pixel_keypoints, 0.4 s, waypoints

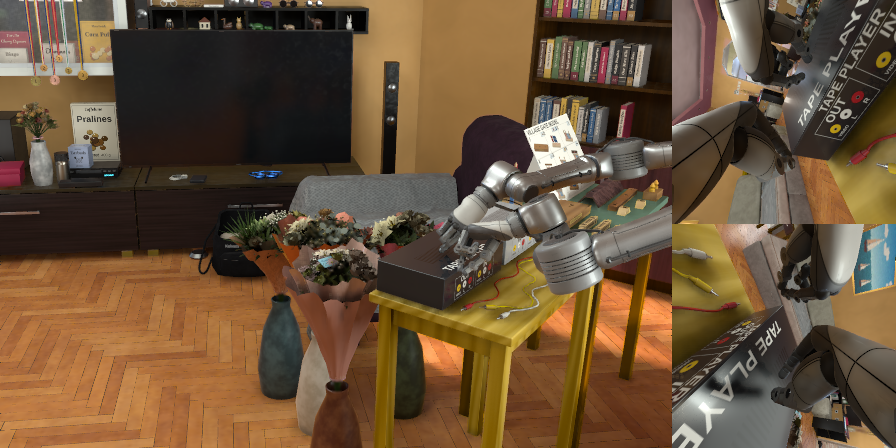R 288 59 1903, -50 67 55, -53 27 -80, 7, tips 16 34 134, 17 67 136, 7 47 81, -11 43 72. L 308 107 1750, -51 86 -5, 75 41 -52, 0, tips 17 -44 134, 18 -57 135, 7 -47 75, -11 -44 67. Base. Camera 795, 1 -94 -33

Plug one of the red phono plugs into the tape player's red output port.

R635486500609531498607533502t500500500i499501500m500499499r500501500 L661503500640570498630563504t498512500i499488500m500500504r500500504 B500500500
